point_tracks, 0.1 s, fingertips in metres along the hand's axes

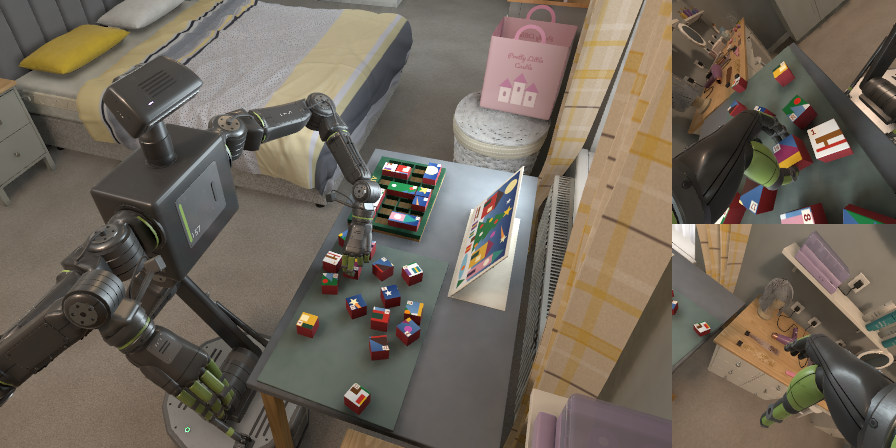R -224 261 810, 4 74 67, 93 22 -29, 96, tips 15 -12 123, 21 106 124, 4 106 125, -13 107 122, -28 104 102. L 49 118 1482, 4 73 68, 29 -66 69, 41, tips 15 -18 124, 24 -74 126, 6 -74 125, -10 -40 63, -21 -39 57. Base. Camera 1909, -4 -73 -68
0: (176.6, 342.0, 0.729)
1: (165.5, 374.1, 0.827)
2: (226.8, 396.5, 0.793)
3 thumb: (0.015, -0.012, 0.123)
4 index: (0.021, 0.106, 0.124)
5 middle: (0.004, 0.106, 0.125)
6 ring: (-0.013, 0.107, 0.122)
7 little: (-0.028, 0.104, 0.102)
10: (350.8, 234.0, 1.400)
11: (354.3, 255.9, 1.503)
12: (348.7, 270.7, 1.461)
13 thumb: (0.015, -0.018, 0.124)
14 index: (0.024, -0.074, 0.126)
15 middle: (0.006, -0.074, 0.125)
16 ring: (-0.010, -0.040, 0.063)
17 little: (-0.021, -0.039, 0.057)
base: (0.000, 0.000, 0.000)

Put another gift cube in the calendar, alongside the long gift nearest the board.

0: (176.3, 342.0, 0.729)
1: (165.3, 374.1, 0.827)
2: (226.6, 396.5, 0.793)
10: (350.9, 227.8, 1.383)
11: (353.8, 252.2, 1.481)
12: (349.5, 263.4, 1.449)
13 thumb: (0.016, -0.033, 0.122)
14 index: (0.023, -0.065, 0.125)
15 middle: (0.006, -0.066, 0.123)
16 ring: (-0.010, -0.040, 0.060)
17 little: (-0.020, -0.040, 0.054)
